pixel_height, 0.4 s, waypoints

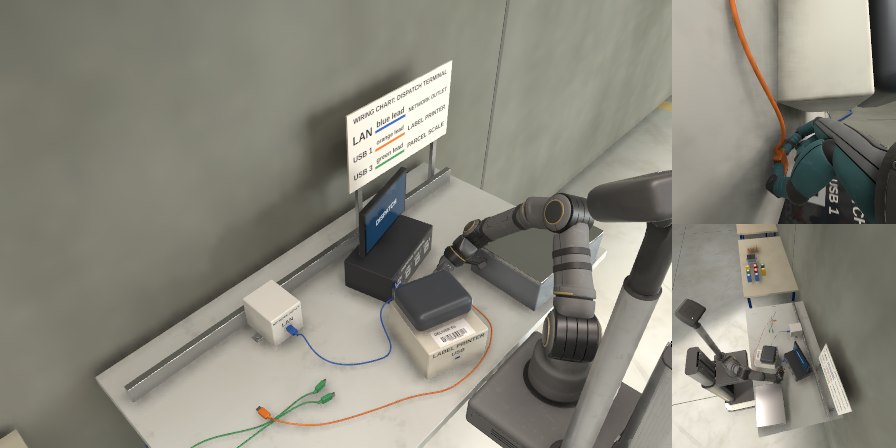R 201 1218 1163, -45 84 30, -56 0 -83, 6, tips 15 25 90, 16 51 91, 5 38 54. Base. Camera 1219, -3 64 77, 100 4 0

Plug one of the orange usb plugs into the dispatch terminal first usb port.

R420280029490496506494t500509496i501490494m500500499 B500500500
